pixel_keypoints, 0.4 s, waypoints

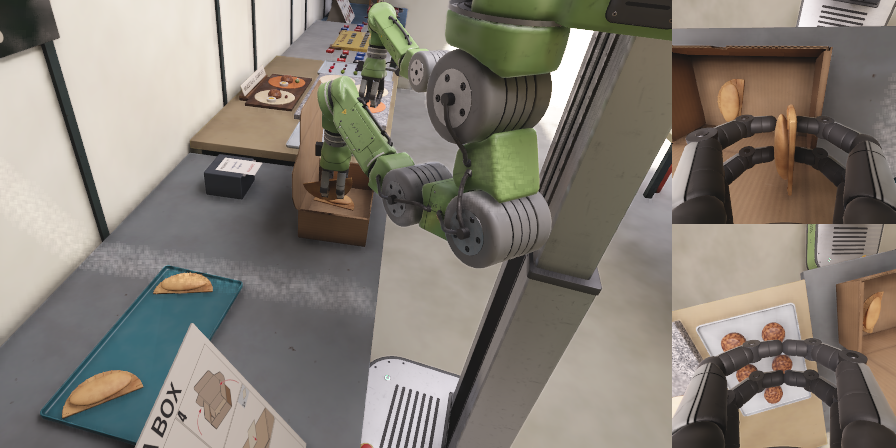R 105 -371 1394, -11 88 47, -33 41 -85, 0, tips 19 -7 130, 18 6 131, -18 6 130, -18 -7 130. L -3 -84 1092, -4 70 71, -15 70 -70, 14, tips 19 15 130, 18 -14 129, -18 -16 129, -18 16 129. Base. Camera 697, 7 -81 -58

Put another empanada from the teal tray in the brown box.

R538266500533324500531325500t500502500i500498498m500499499r500502499 L507362598505413609506403599t500499499i500501499m500503499r500497499 B500500500
